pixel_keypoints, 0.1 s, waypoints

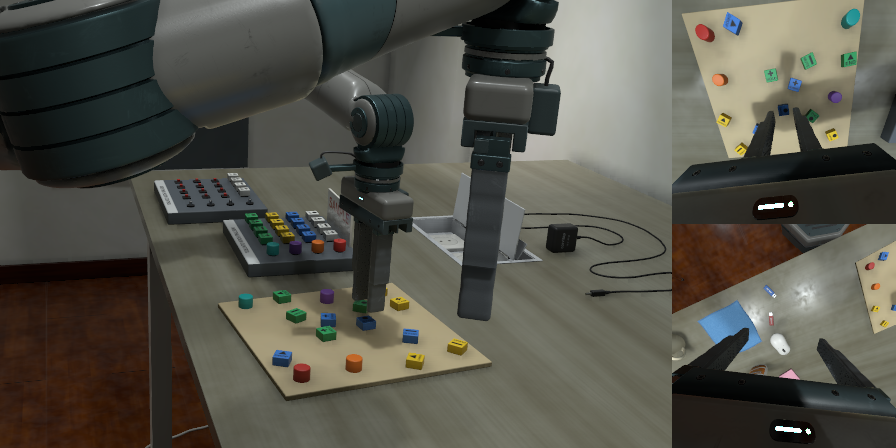R 121 40 717, -5 95 31, 21 -29 93, 128. L 47 106 1240, -6 95 31, -45 -31 84, 34. Base. Camera 534, 5 -95 -31

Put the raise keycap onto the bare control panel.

R658360501637620502647529501 L536496501521603501540624501 B499500500
